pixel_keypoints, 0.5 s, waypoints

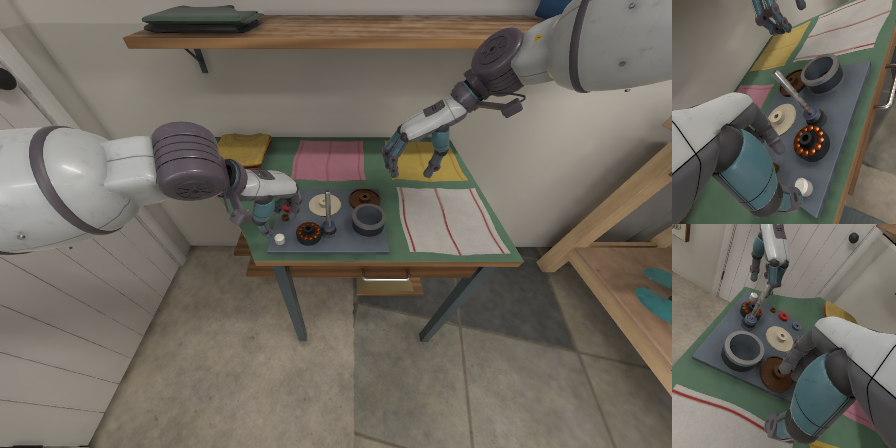R 187 -133 598, 0 67 74, -100 -7 7, 60, tips 21 18 153, 30 98 155, 6 98 154. L -129 -6 563, -7 61 79, -64 58 -50, 32, tips 22 -22 153, 22 -94 155, 9 -55 93. Base. Head 0 48. Camera 1237, 0 -67 -74

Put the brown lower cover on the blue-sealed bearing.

R587347500593419500557417500t500500500i500501500m500500500 L437426505438503483455476504t500509500i500491500m500500500 B500500500 E499500
